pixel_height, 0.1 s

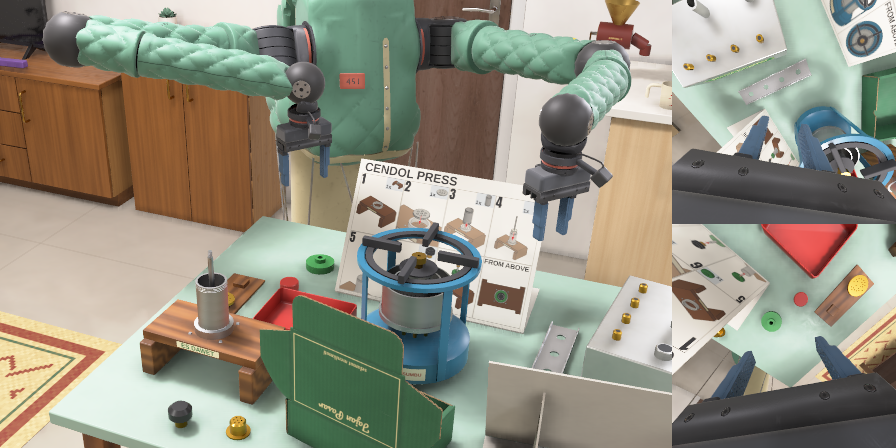R -59 743 1685, 0 100 1, -87 1 -50, 84. L 392 691 1339, 0 100 0, -89 0 -46, 42. Base. Camera 992, 1 45 89, 100 -1 0

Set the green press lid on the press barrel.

R313191202500491501505 L550229301
